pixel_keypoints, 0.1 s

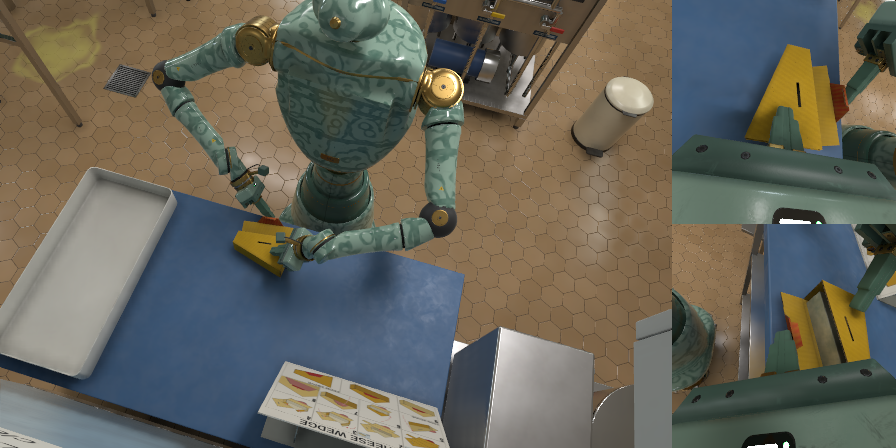R -201 -23 1406, 54 76 35, -8 46 -88, 0. L -172 78 1312, -69 10 72, 35 -82 45, 0. Base. Camera 1292, 7 -44 -90

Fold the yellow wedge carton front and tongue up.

R408446488432492487431496487 L465535505440535505437544505 B500500500
